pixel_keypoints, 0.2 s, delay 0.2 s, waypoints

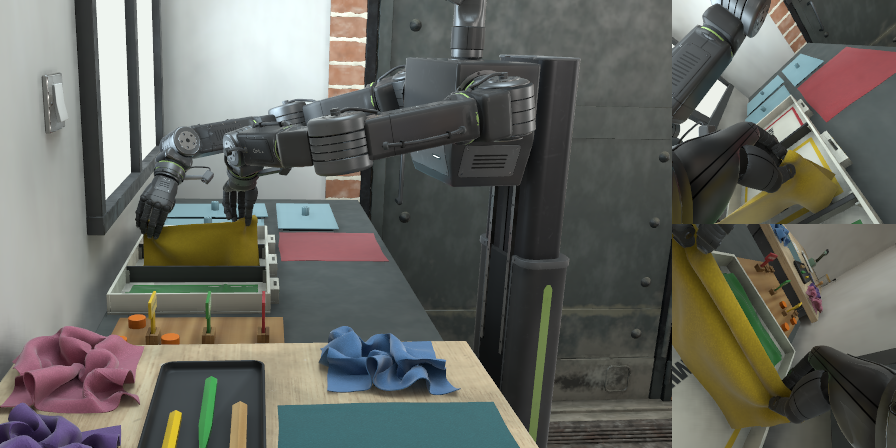R -373 20 1495, -33 92 19, 7 23 -97, 0, tips 14 29 104, 17 40 105, 4 39 106, -10 39 102, -23 40 92. L -186 -5 1509, -4 96 27, 22 27 -94, 0, tips 16 -39 102, 17 -52 104, 4 -41 107, -11 -42 103, -23 -43 92. Base. Camera 501, 3 -97 -25

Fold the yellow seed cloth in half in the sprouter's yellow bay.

R335432500319511500317515500t500514496i500490496m499495498r500500500l500500500 L412410501412496501411493501t498493497i501503499m500507497r500500499l500498500 B500500500
